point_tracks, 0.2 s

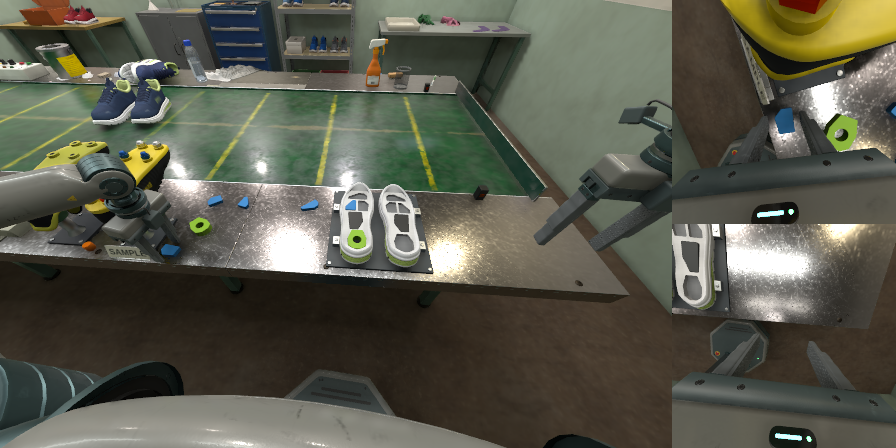R 442 30 422, 0 65 76, 99 11 -9, 88. L -479 69 634, -14 62 77, 21 -74 64, 57. Base. Head 8 49. Camera 548, 0 -65 -76
0: (634.6, 190.4, 0.331)
1: (539.0, 235.6, 0.427)
2: (601.3, 242.0, 0.417)
10: (143.5, 220.6, 0.541)
11: (174.6, 236.7, 0.658)
12: (155.7, 259.0, 0.609)
base: (0.000, 0.000, 0.000)
head: (0.140, 0.863)

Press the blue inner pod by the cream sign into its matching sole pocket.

0: (634.5, 190.4, 0.331)
1: (539.0, 235.6, 0.427)
2: (601.3, 242.0, 0.417)
10: (143.7, 221.0, 0.542)
11: (174.8, 237.0, 0.659)
12: (155.9, 259.2, 0.610)
head: (0.138, 0.862)
